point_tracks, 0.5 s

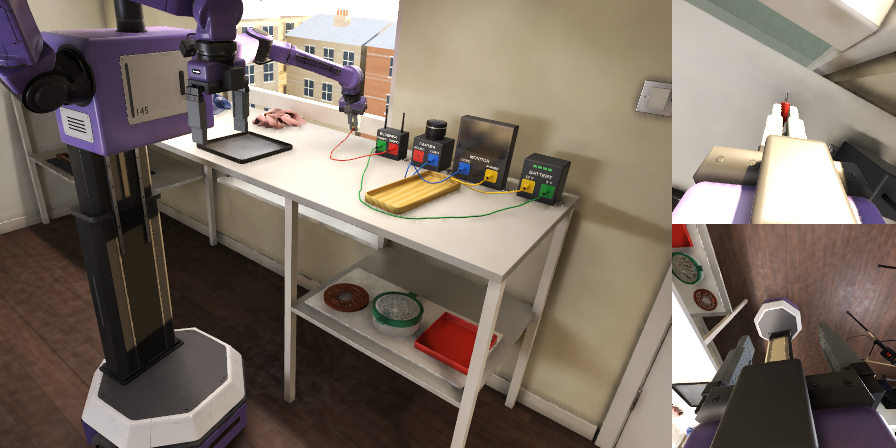R -208 -170 861, -5 89 45, -52 36 -77, 94. L 72 -373 1815, 10 68 73, 92 22 -33, 10. Base. Camera 537, 5 -89 -45
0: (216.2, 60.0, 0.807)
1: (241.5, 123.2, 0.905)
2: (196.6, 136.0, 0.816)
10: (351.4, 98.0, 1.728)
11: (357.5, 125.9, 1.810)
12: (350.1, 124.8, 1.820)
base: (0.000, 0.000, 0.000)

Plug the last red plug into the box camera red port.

0: (216.2, 60.0, 0.807)
1: (241.5, 123.2, 0.905)
2: (196.7, 136.0, 0.816)
10: (341.8, 99.1, 1.596)
11: (348.0, 129.1, 1.678)
12: (342.9, 128.2, 1.686)
